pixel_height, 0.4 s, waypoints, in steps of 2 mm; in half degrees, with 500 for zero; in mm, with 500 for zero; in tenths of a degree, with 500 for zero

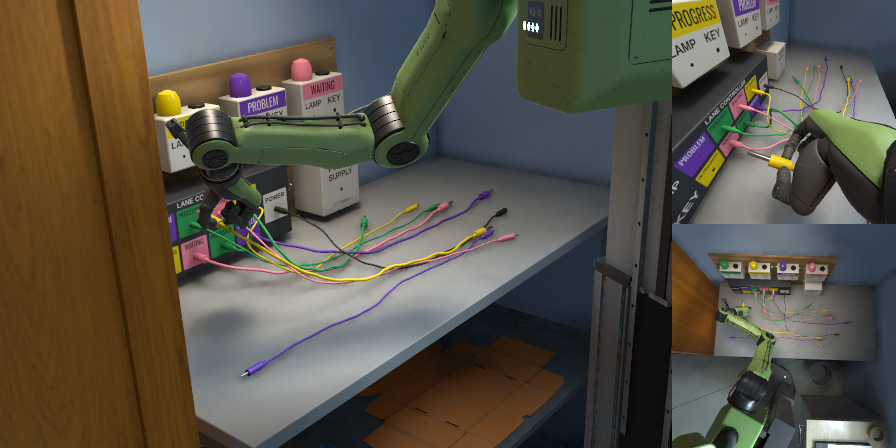R -224 481 1262, -45 87 18, 66 19 73, 2, tips 18 34 106, 20 58 108, 6 45 63, -10 43 56. Base. Camera 1455, -2 36 93, 100 6 0

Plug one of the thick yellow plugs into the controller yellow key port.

R217227487500500500498t504515492i502484490m500500500r500500500 B500500511
